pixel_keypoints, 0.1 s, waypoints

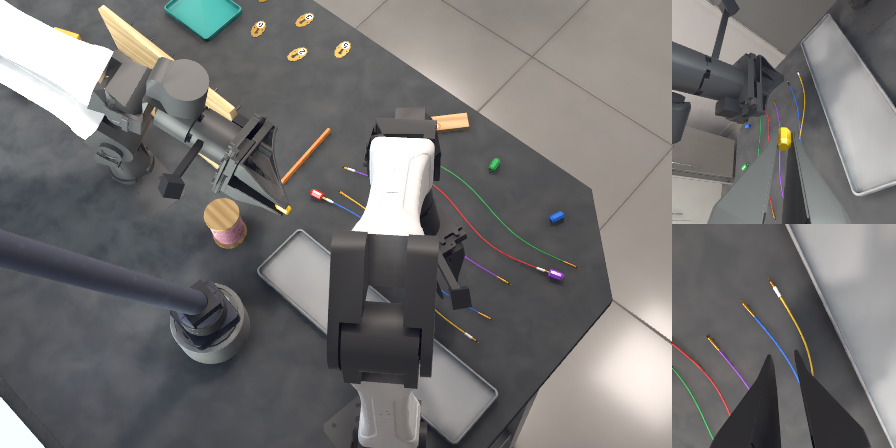R 141 81 1077, 24 56 79, -86 51 -10, 18. L -73 -24 1062, 85 53 2, -39 60 70, 11. Camera 1073, -9 -45 -89

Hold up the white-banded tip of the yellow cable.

R603557500631616501614650493 L361395500438479498445461501
